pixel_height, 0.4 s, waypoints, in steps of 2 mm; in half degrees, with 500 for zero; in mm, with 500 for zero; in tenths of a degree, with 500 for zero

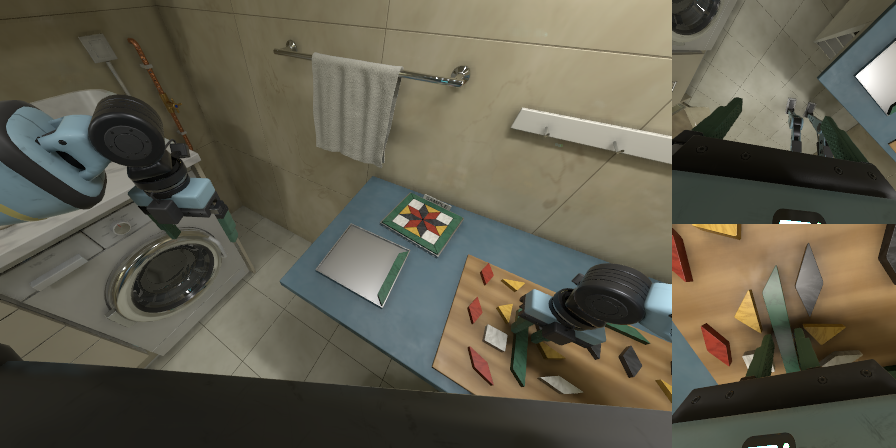R 430 541 152, 0 100 0, 84 0 -54, 30. L -264 345 280, 0 100 0, 100 0 -6, 110. Base. Camera 1356, 0 75 66, 100 0 0

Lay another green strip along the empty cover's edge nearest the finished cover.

R523332404500500500500 L202232505 B500500500
